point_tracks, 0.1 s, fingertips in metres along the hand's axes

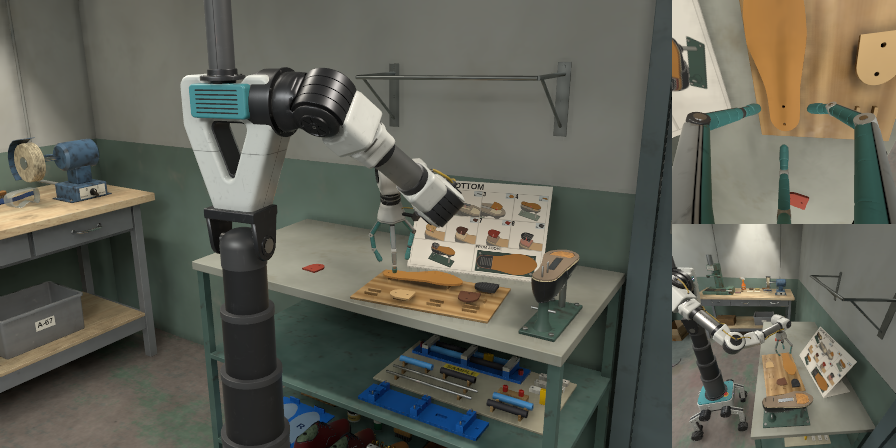R 176 114 1903, 9 88 46, -88 29 -38, 80, tips 0 -47 200, 40 24 200, -40 23 199. Base. Camera 1501, -3 -96 -27
0: (391.0, 225.6, 1.848)
1: (406.5, 255.2, 1.922)
2: (378.8, 265.5, 1.884)
3 thumb: (0.000, -0.047, 0.200)
4 index: (0.040, 0.024, 0.200)
5 middle: (-0.040, 0.023, 0.199)
base: (0.000, 0.000, 0.000)

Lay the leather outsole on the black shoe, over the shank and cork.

0: (392.7, 227.2, 1.875)
1: (406.9, 261.1, 1.934)
2: (379.2, 267.8, 1.891)
3 thumb: (0.000, -0.046, 0.200)
4 index: (0.040, 0.023, 0.200)
5 middle: (-0.041, 0.023, 0.200)
